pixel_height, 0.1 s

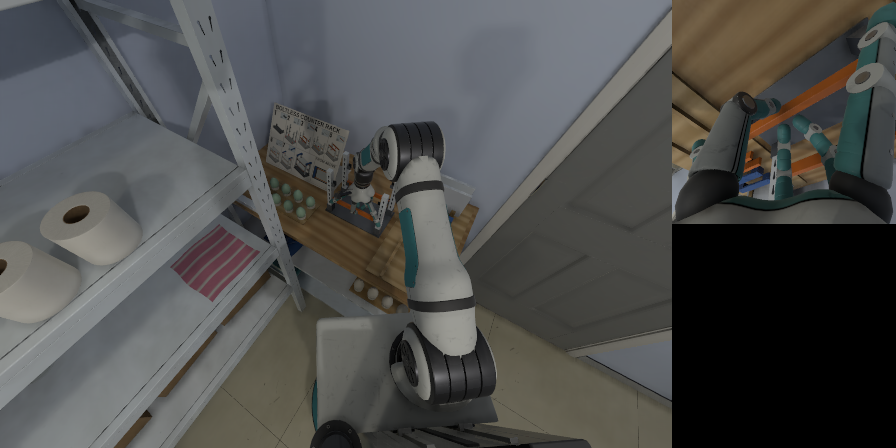R 94 847 660, -2 100 -1, 53 2 85, 24, tips 0 -20 146, 109 -35 133, 12 16 146, -11 16 146, -109 -35 133. Base. Camera 952, 0 82 57, 100 0 0

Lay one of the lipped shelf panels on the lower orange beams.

R357205131500500500501t500500499i503499497m500500500r500501500l497499498 B500500500
